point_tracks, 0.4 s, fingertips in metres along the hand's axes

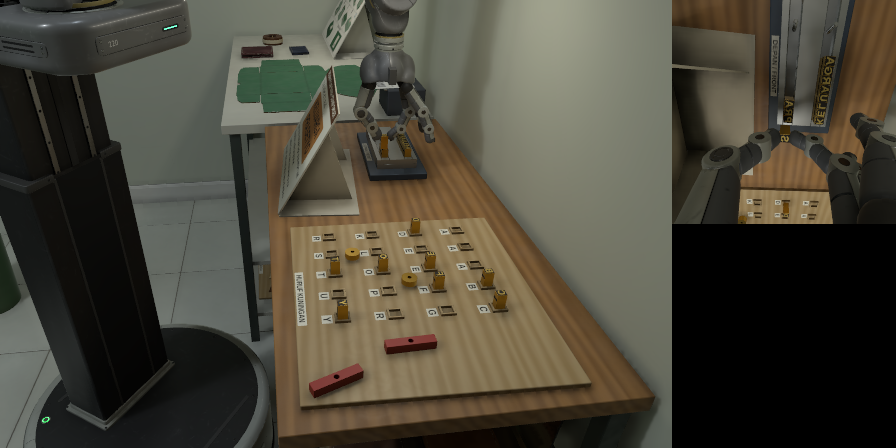R 105 -203 1173, 0 85 52, 100 -4 8, 9, tips 0 -16 176, 30 95 176, 0 16 178, -30 95 176. Base. Camera 1372, 0 -85 -53
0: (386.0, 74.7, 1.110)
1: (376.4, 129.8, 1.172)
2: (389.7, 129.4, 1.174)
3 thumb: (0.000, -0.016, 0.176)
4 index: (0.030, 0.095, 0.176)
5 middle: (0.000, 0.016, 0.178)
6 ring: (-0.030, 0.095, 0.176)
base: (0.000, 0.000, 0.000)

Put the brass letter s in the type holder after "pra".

0: (385.2, 69.0, 1.156)
1: (378.2, 122.2, 1.218)
2: (386.9, 121.9, 1.220)
3 thumb: (0.000, -0.005, 0.171)
4 index: (0.030, 0.094, 0.177)
5 middle: (0.000, -0.002, 0.170)
6 ring: (-0.030, 0.094, 0.177)
